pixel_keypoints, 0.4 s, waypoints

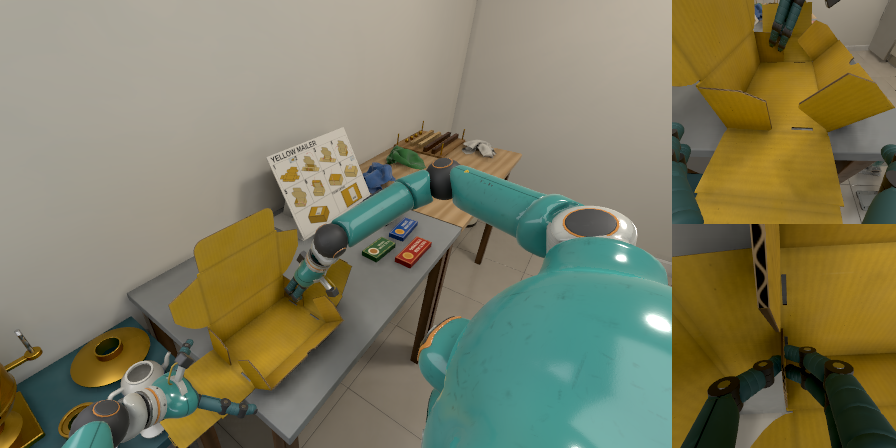R -97 175 883, -36 60 71, -63 41 -66, 0, tips 0 -7 144, 12 6 147, -12 6 145. L -234 309 702, 46 6 89, 80 41 -44, 126, tips 0 102 126, 12 -101 129, -12 -100 130. Base. Camera 679, 2 -84 -54

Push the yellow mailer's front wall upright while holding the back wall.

R477566503465598502459604502t500529481i500475485m500480490 L356743559425732562377679545t500499500i500499499m500498499 B500500500
